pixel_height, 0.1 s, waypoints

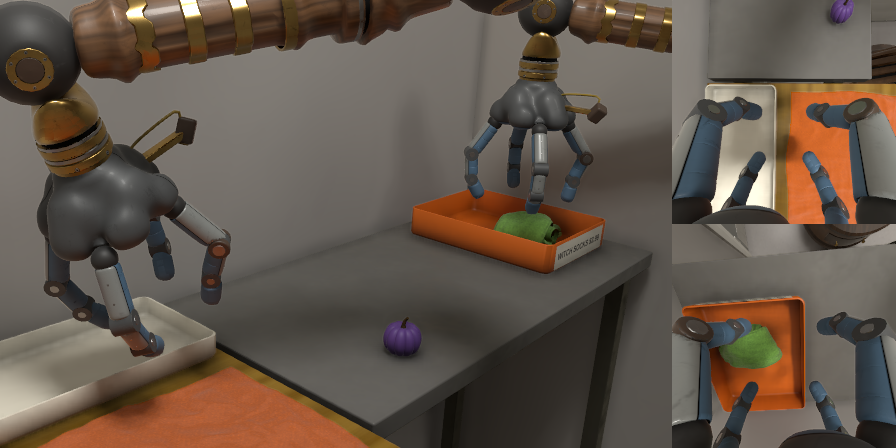R 318 312 1173, 0 100 1, -100 0 3, 124, tips 0 -72 179, 72 0 179, 0 72 179, -73 0 178. L -172 322 705, 26 91 33, 96 -27 0, 90, tips 0 55 179, 54 0 178, 0 -55 179, -55 0 179. Base. Camera 430, 1 31 95, 100 -4 0

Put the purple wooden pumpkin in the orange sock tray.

R500204116499501500501t500500500i500500500m500500500r501500500 L155301107500501500500t500500500i500500500m500500500r501500500 B500500500
